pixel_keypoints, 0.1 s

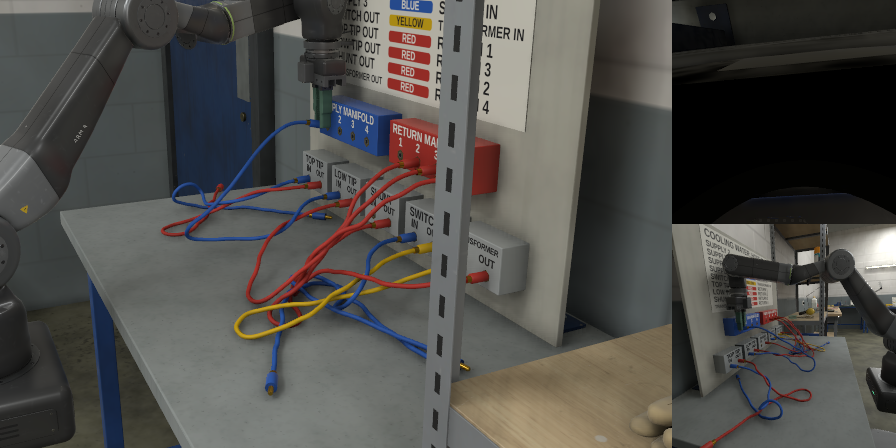R -26 -200 1494, 0 94 33, 45 30 -84, 13. Base. Camera 498, 1 -95 -31

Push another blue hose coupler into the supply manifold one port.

R487249496486342493491345500 B500500500
